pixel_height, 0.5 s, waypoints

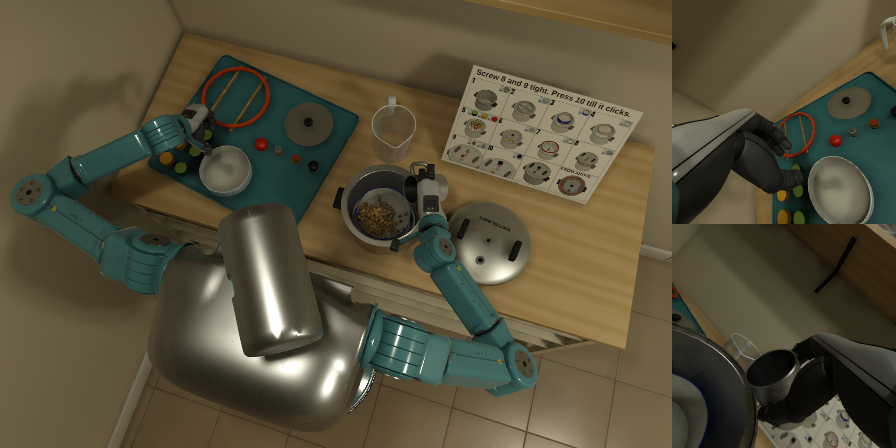R 159 1183 464, 6 84 54, 3 -54 84, 62, tips 16 6 125, 21 82 125, 4 84 125. L -380 1144 603, 0 100 0, -15 0 -99, 33, tips 15 -22 124, 22 -71 125, 4 -71 125. Base. Camera 1395, -5 95 30, 100 5 0

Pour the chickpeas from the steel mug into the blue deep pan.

R432184222491500541485t501535494i499478496m500488498 L206133250500500500501t501500500i500500500m500500501 B500500500
